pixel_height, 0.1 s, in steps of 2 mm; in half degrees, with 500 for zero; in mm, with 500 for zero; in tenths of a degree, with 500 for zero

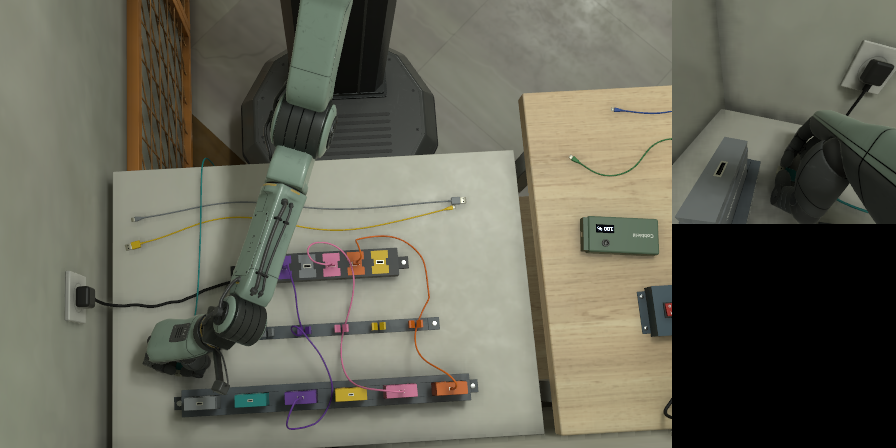R -291 1412 5, -7 93 -37, -98 0 18, 1, tips 22 41 130, 25 67 132, 8 54 76, -13 51 68. Base. Camera 2269, 0 98 20, 100 0 0

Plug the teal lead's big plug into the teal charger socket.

R177372426500500500499t501507497i501495497m500500500r500500500 B500500500
